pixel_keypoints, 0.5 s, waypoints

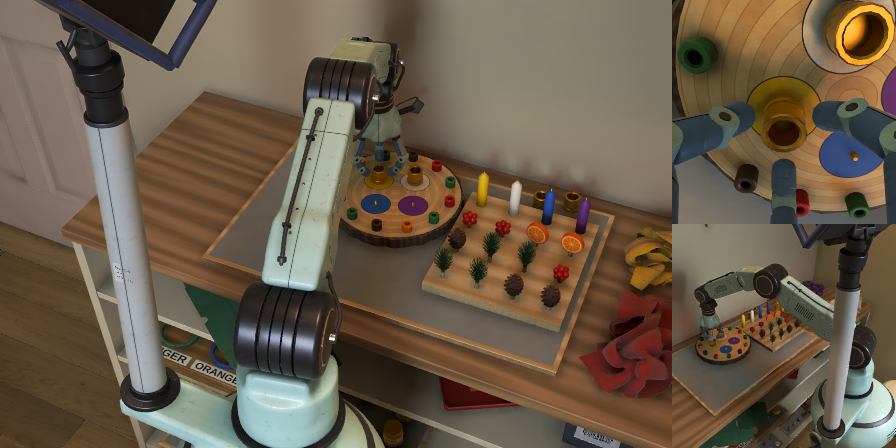R 89 -121 1866, 4 73 68, -4 68 -73, 43, tips 0 -29 146, 25 15 147, -26 15 147. Base. Camera 1258, -4 -73 -68

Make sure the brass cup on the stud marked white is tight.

R561327488549387487572410491t500500500i500500500m500500500
